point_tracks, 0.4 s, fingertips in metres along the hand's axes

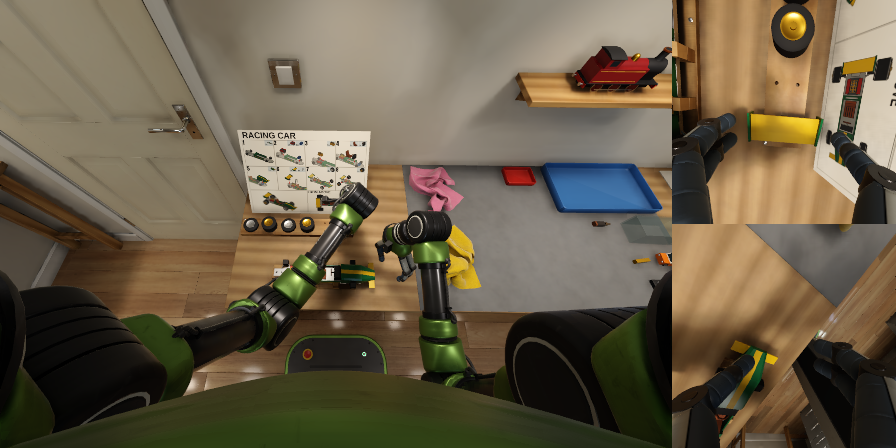R 166 126 804, 2 71 71, 62 55 -56, 64, tips 0 -41 145, 12 40 146, -12 40 146. L 21 -18 918, -17 46 87, 2 -88 47, 103, tips 0 61 146, 12 -60 147, -12 -59 147. Base. Head 0 62. Camera 1684, 0 -47 -88
0: (396.8, 238.5, 0.719)
1: (380.8, 256.7, 0.827)
2: (401.8, 274.7, 0.780)
3 thumb: (0.000, -0.041, 0.145)
4 index: (0.012, 0.040, 0.146)
5 middle: (-0.012, 0.040, 0.146)
10: (349.1, 198.7, 0.813)
11: (341.5, 202.3, 0.946)
12: (341.2, 234.2, 0.889)
13 thumb: (0.000, 0.061, 0.146)
14 index: (0.012, -0.060, 0.147)
15 middle: (-0.012, -0.059, 0.147)
base: (0.000, 0.000, 0.000)
head: (0.000, 1.084)

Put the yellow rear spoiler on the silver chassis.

0: (396.8, 238.5, 0.719)
1: (380.8, 256.7, 0.828)
2: (401.8, 274.7, 0.780)
3 thumb: (0.000, -0.042, 0.145)
10: (348.8, 203.0, 0.834)
11: (341.4, 205.8, 0.968)
12: (341.1, 237.5, 0.910)
13 thumb: (0.000, 0.061, 0.145)
15 middle: (-0.012, -0.060, 0.147)
